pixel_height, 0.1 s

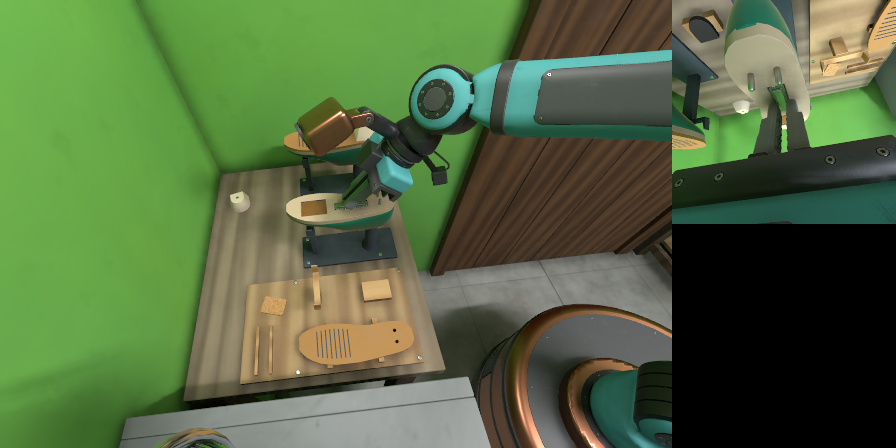R 0 431 374, -61 79 -6, 10 0 -99, 8. Camera 593, -5 80 59, 100 6 0

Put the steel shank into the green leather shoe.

R349198163500501500512
